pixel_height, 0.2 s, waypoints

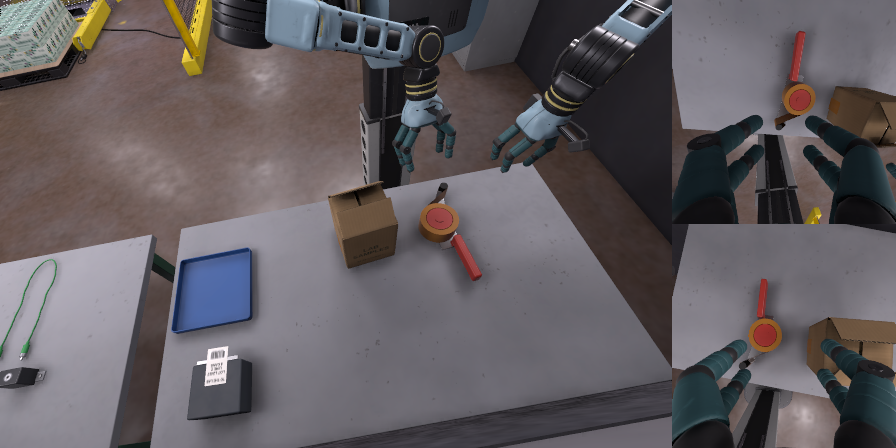R 144 520 486, 13 93 -35, -94 0 -35, 76, tips 18 -46 131, 19 46 131, -19 46 131, -19 -46 131. L 324 518 460, -20 98 2, -92 -18 -34, 43, tips 19 30 131, 19 -30 131, -19 -30 131, -19 30 131. Base. Camera 817, -10 85 52, 99 11 0

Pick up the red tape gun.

R425155297500500500499t500500500i500499500m500500500r500500500 L512157299500500500501t500500501i500500500m500500500r500500500 B501537509
